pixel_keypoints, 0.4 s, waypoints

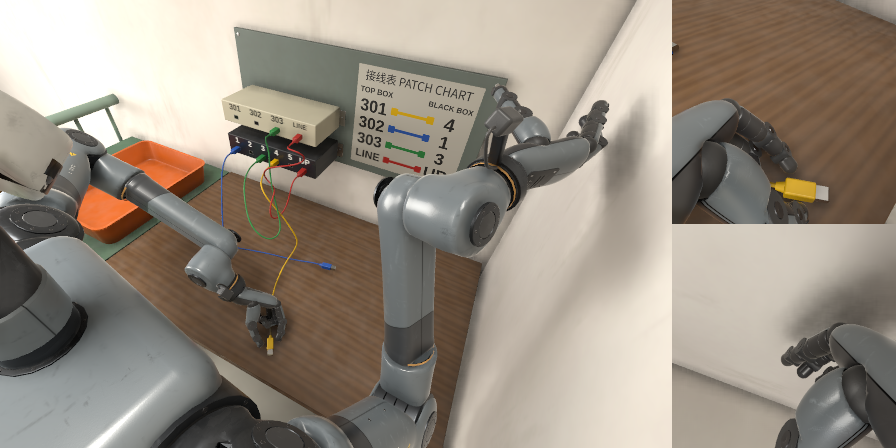R 267 -149 404, 24 -82 52, 97 26 -4, 96, tips 17 -13 122, 29 106 123, 6 107 125, -18 107 121. L -159 268 756, 13 99 10, -80 17 -58, 14, tips 17 -25 124, 25 -67 125, 6 -44 75, -13 -40 66. Base. Camera 733, 5 -73 -68

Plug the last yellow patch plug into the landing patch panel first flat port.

R720428499t500500500 L425595504425673501441663507t500500500i500500500m500500499r500500500 B500500500
